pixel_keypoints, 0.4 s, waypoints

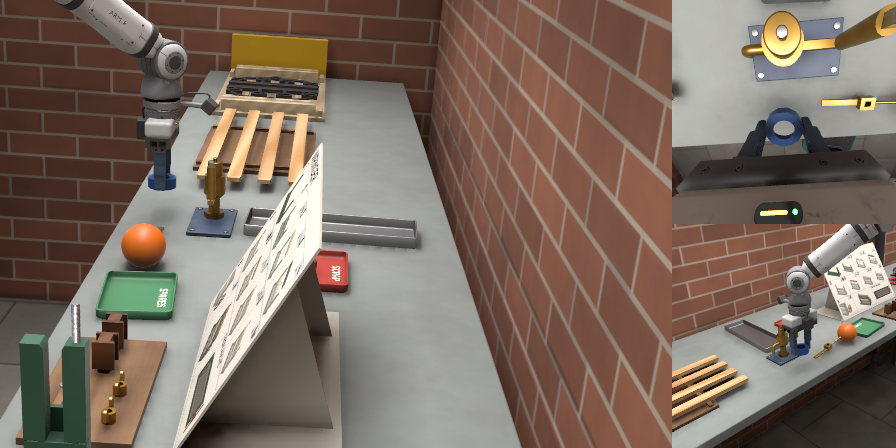R -321 -83 1863, -6 94 34, 1 34 -94, 49. Camera 636, 7 -94 -33

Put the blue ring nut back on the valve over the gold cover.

R360279485360371483357383487
